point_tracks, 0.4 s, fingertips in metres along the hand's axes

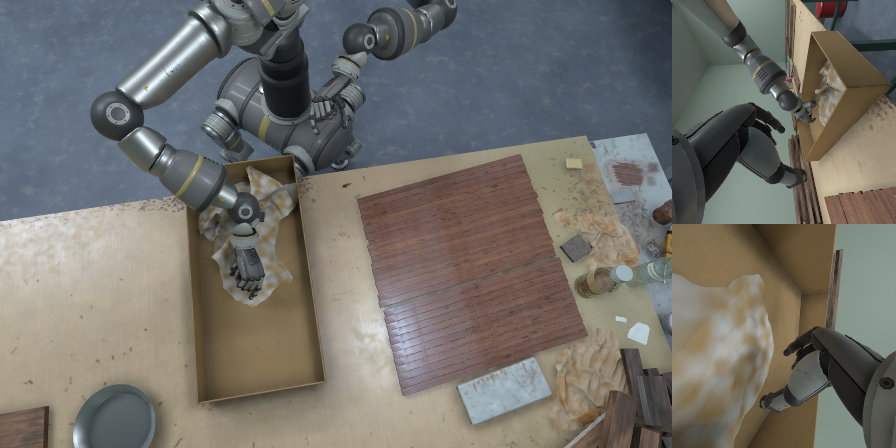R -228 147 1093, -51 66 55, 66 71 -24, 43, tips 13 1 105, 13 77 106, 5 37 63, -8 34 55, -18 33 50. L -13 -225 1044, 16 94 32, 89 -27 36, 39, tips 13 -4 104, 13 -74 105, 5 -37 62, -8 -34 55, -18 -33 50. Camera 1123, 1 -33 -95
0: (262.2, 252.6, 1.027)
1: (233.4, 273.8, 1.100)
2: (249.2, 293.1, 1.085)
3 thumb: (0.013, 0.001, 0.105)
4 index: (0.013, 0.077, 0.106)
5 middle: (0.005, 0.037, 0.063)
6 ring: (-0.008, 0.034, 0.055)
7 little: (-0.018, 0.033, 0.050)
10: (320.8, 72.5, 1.007)
11: (340.9, 123.8, 1.055)
12: (318.0, 128.8, 1.034)
13 thumb: (0.013, -0.004, 0.104)
14 index: (0.013, -0.074, 0.105)
15 middle: (0.005, -0.037, 0.062)
16 ring: (-0.008, -0.034, 0.055)
17 little: (-0.018, -0.033, 0.050)

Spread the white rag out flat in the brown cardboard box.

0: (265.4, 258.0, 1.050)
1: (236.4, 278.3, 1.122)
2: (251.8, 297.6, 1.107)
3 thumb: (0.013, 0.002, 0.105)
4 index: (0.013, 0.078, 0.105)
7 little: (-0.017, 0.033, 0.049)
10: (344.4, 60.8, 0.995)
11: (367.9, 110.3, 1.049)
12: (347.5, 118.1, 1.025)
13 thumb: (0.013, -0.003, 0.104)
17 little: (-0.018, -0.033, 0.049)
